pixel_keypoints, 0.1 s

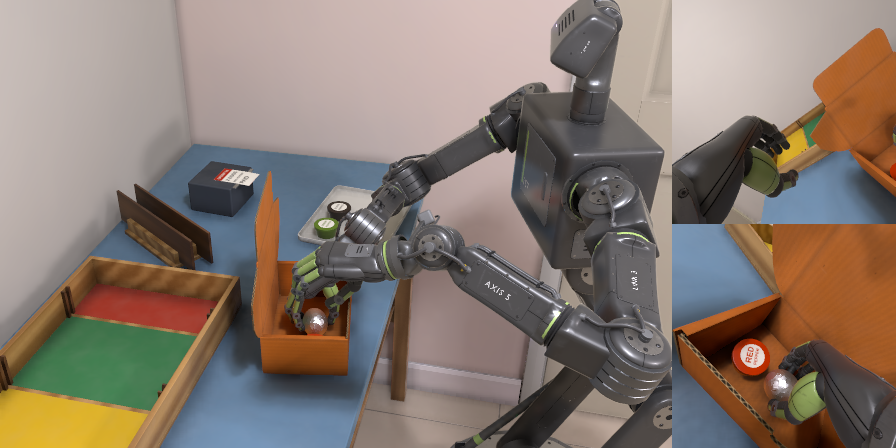R -42 196 1531, 1 86 51, -98 11 -17, 45, tips 15 16 124, 22 75 125, 4 76 126, -13 71 122, -27 72 109. L -28 110 1204, -46 70 55, 86 50 7, 32, tips 15 -23 124, 21 -71 125, 4 -71 125, -12 -71 122, -27 -73 109. Base. Camera 996, -1 -86 -52

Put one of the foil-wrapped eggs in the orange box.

R477569499490639498467644500t500503500i499499499m499499500r500500501l500500500 L517525500497615500466589500t500500500i500499500m500499500r500499500l500500500 B500500500
